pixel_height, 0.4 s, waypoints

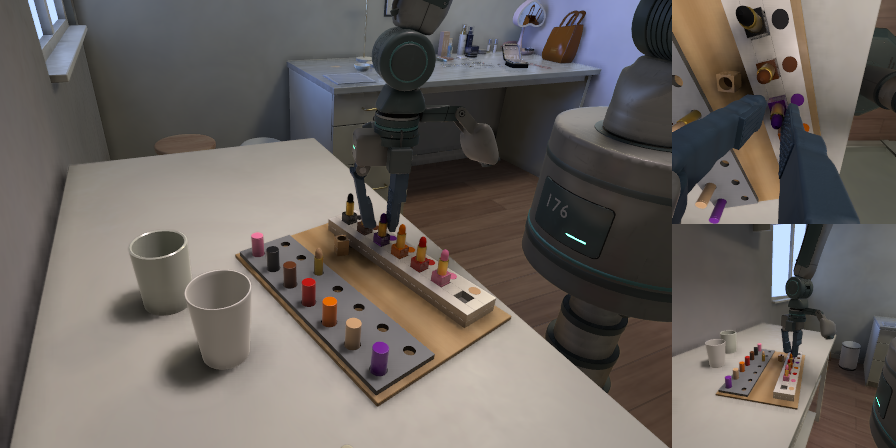R 93 349 623, 0 100 -3, 99 0 11, 20. Base. Camera 419, 1 50 87, 100 -3 0

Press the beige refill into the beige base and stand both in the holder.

R382198114500504500500 B500500500
